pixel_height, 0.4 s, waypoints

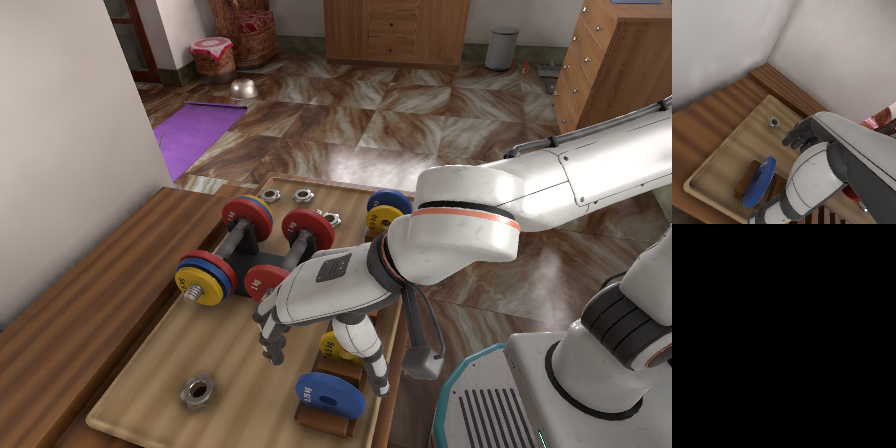R -33 467 269, 0 100 -1, -96 0 30, 127, tips 32 -10 177, 30 135 178, 6 142 178, -18 143 173, -40 147 146. Base. Camera 596, -3 65 76, 100 4 0

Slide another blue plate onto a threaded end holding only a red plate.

R328390051500500500499t500500500i500500500m500500500r500500500l500500500
